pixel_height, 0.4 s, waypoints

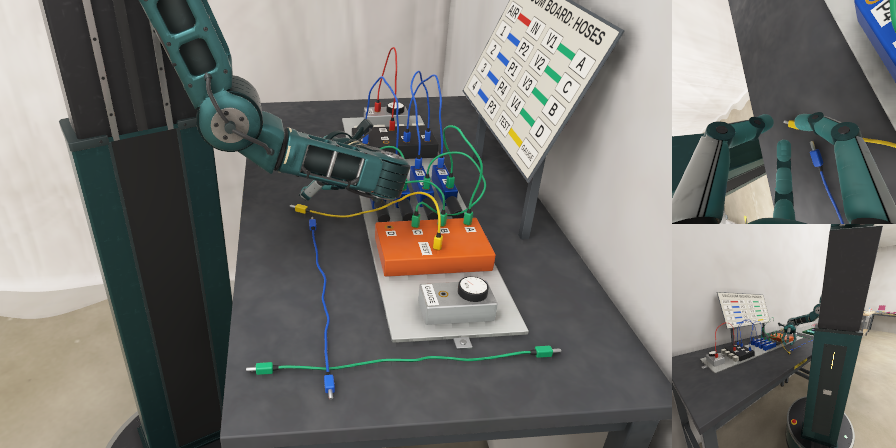R -44 570 1035, -41 69 59, 39 72 -57, 30, tips 0 -24 153, 21 12 153, -20 12 153. Base. Camera 647, 0 54 84, 100 0 0

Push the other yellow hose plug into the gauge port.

R314193049500500500501t500500500i500500500m499501500 B500500500
